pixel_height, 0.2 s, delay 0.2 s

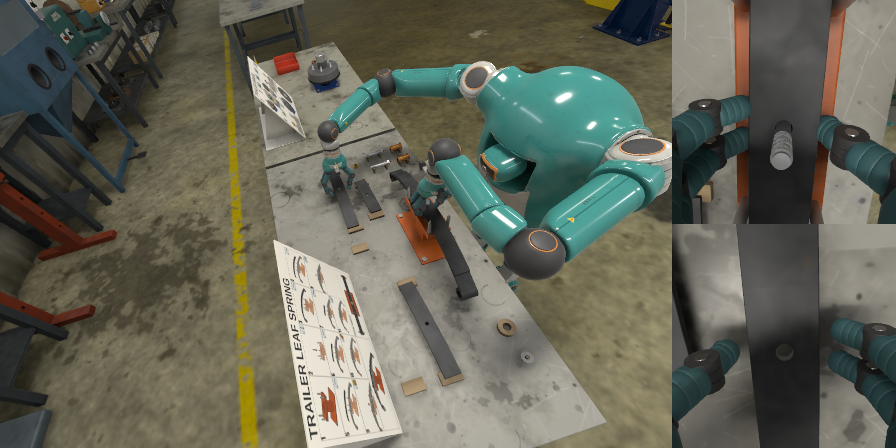R -125 819 848, 1 99 -17, -97 -4 -25, 57, tips 0 -38 145, 12 37 147, -12 37 146. L 161 723 622, -7 98 16, 97 3 25, 38, tips 0 28 145, 12 -27 146, -12 -27 147. Base. Camera 864, -13 77 63, 99 17 0

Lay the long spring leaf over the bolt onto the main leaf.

R338187045500500500490t500505500i500496500m500496500 L427207138500500500486t500496499i500503499m500504499 B500500500
